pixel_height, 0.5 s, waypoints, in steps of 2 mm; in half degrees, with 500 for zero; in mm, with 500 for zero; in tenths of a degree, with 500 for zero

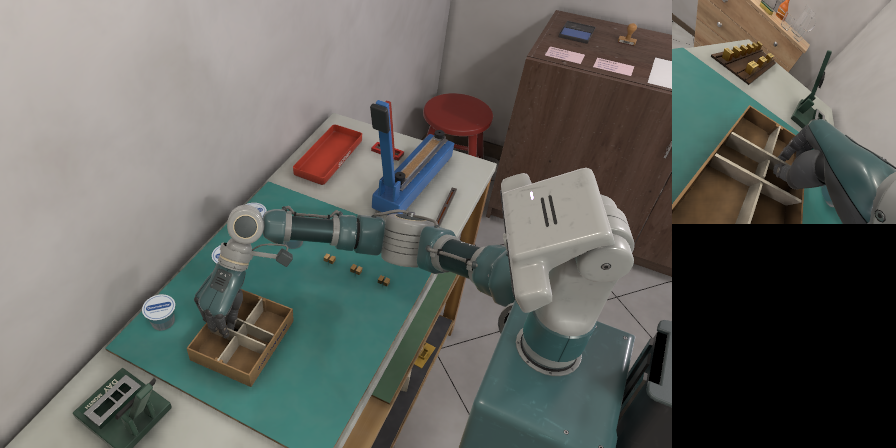R -207 985 715, -2 100 -8, -48 -8 -87, 0, tips 15 40 125, 16 55 126, 6 44 66, -10 42 59, -22 40 54. Base. Camera 1838, 1 69 72, 100 -1 0

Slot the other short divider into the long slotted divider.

R227330423500500500503t500494500i499507500m500500501r500499500l501500500 B500500500
